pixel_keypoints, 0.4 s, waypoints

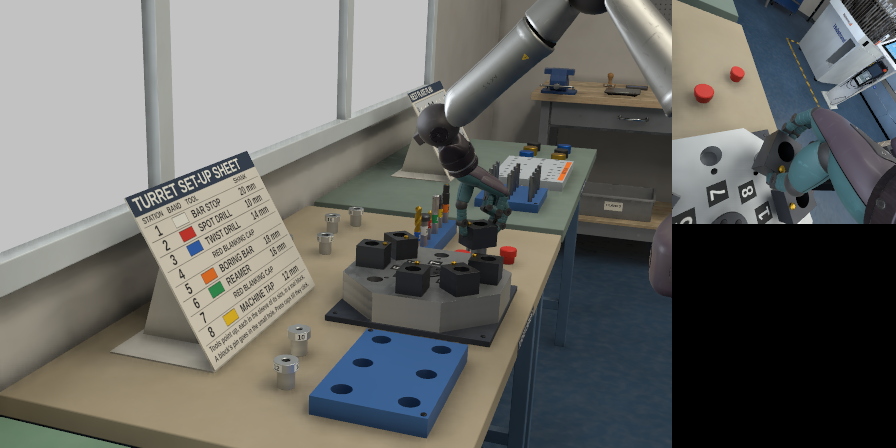R 274 8 1627, -2 96 27, 91 -9 41, 50, tips 15 13 125, 23 77 125, 6 77 126, -10 43 56, -22 42 51. Base. Camera 590, 2 -96 -27

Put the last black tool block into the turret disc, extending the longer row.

R644433505629525506652520503t502537490i499481496m499481493r500500500l501500500 B500500500
